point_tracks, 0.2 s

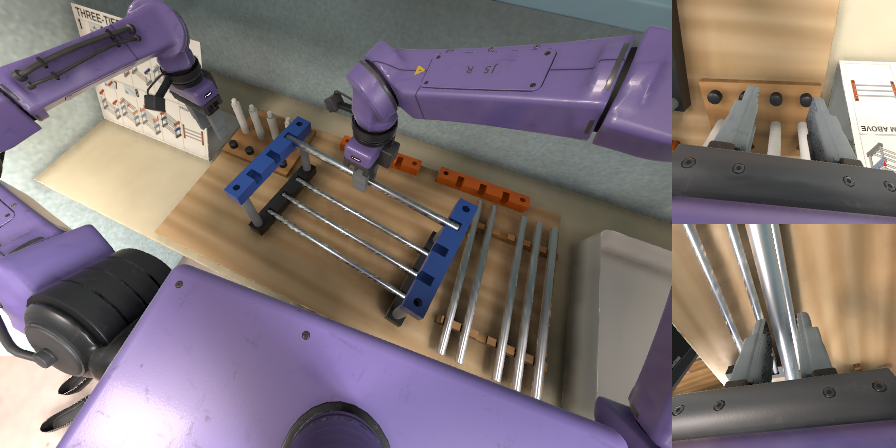R 58 -92 535, 0 44 90, 56 -74 37, 27. L -291 -229 625, 0 44 90, -84 -49 24, 49. Base. Head 20 64. Camera 634, 0 -44 -90
0: (371.3, 133.4, 0.428)
1: (357.7, 185.6, 0.527)
2: (369.7, 169.8, 0.544)
10: (186.6, 78.9, 0.517)
11: (201.7, 120.3, 0.633)
12: (222.7, 132.1, 0.617)
base: (0.000, 0.000, 0.000)
head: (0.349, 1.115)

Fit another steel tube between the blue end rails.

0: (371.9, 129.2, 0.420)
1: (357.9, 183.0, 0.519)
2: (370.2, 167.1, 0.536)
10: (186.7, 79.0, 0.517)
11: (201.8, 120.4, 0.633)
12: (222.8, 132.1, 0.617)
